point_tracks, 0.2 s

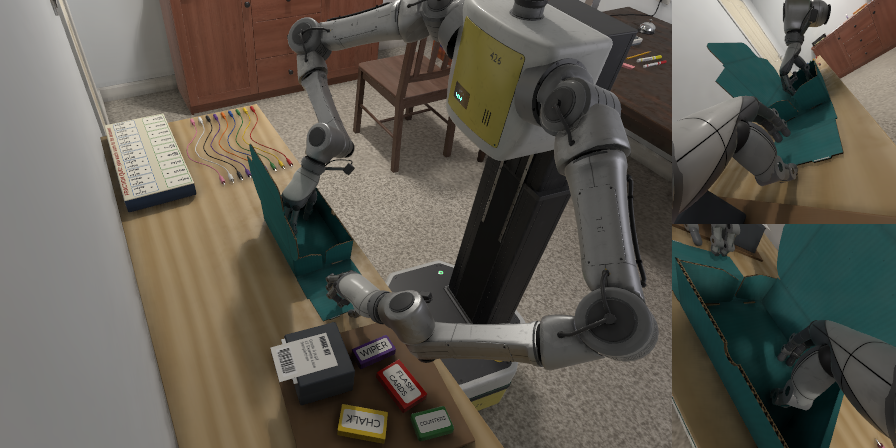R -98 -4 1292, -9 70 70, -60 53 -60, 45, tips 13 20 134, 26 81 136, 7 81 135, -11 44 72. L 20 176 1096, -30 46 84, 62 76 -20, 44, tips 14 -20 134, 26 -81 135, 7 -81 136, -11 -44 71. Base. Camera 911, 3 -72 -69
0: (300.3, 187.6, 1.207)
1: (306.2, 215.2, 1.311)
2: (290.5, 227.9, 1.272)
3: (0.013, 0.020, 0.134)
4: (0.026, 0.081, 0.136)
5: (0.007, 0.081, 0.135)
6: (-0.011, 0.044, 0.072)
10: (361.8, 281.1, 0.996)
11: (352.5, 311.3, 1.090)
12: (334.9, 289.0, 1.103)
13: (0.014, -0.020, 0.134)
14: (0.026, -0.081, 0.135)
15: (0.007, -0.081, 0.136)
16: (-0.011, -0.044, 0.071)
base: (0.000, 0.000, 0.000)

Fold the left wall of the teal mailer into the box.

0: (301.1, 189.8, 1.213)
1: (306.7, 217.5, 1.316)
2: (291.6, 229.6, 1.278)
3: (0.015, 0.023, 0.134)
5: (0.007, 0.082, 0.135)
6: (-0.011, 0.044, 0.071)
10: (359.9, 278.2, 1.003)
11: (350.9, 308.6, 1.097)
12: (333.2, 286.3, 1.109)
13: (0.014, -0.019, 0.134)
15: (0.007, -0.081, 0.135)
16: (-0.011, -0.044, 0.072)
